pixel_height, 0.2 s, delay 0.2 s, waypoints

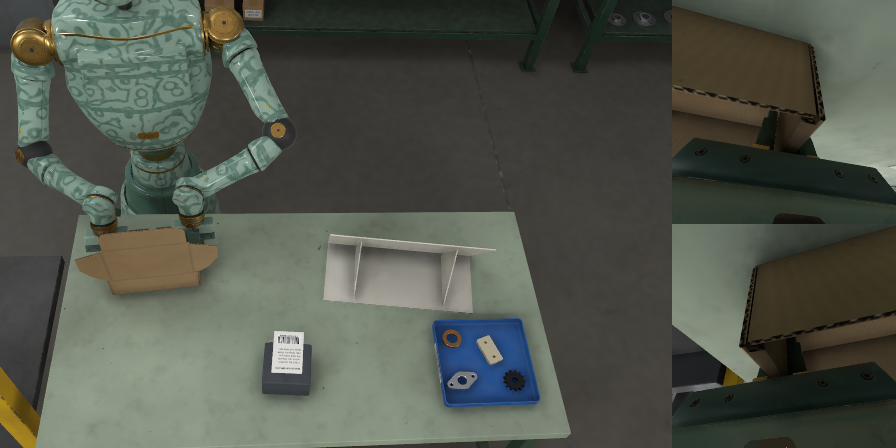R -498 1675 1004, 7 90 -42, 99 0 16, 10. L -273 1672 1045, 7 91 -42, 99 0 16, 19. Base. Camera 1699, 6 81 58, 100 -7 0

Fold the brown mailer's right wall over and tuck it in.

R113271009500501500504 L197258026500500501497 B500500499
